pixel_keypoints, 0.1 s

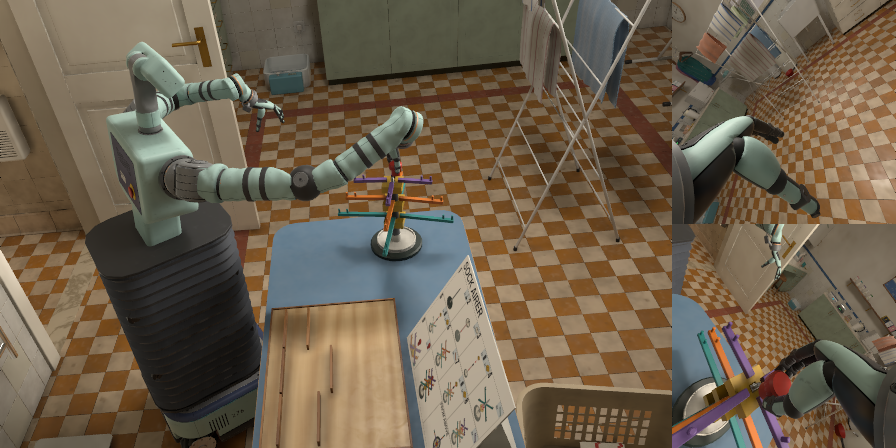R 162 -162 1761, 12 78 61, -18 -59 79, 30, tips 12 16 105, 20 58 106, 5 59 105. L -237 -357 2305, 10 79 61, -85 39 -36, 81, tips 13 10 103, 18 -89 104, 3 -90 105. Base. Camera 1256, -10 -78 -61

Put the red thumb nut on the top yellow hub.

R554354500559416503556406496t500509498i500495499m500495499 L428306500421358500446344500 B500500500
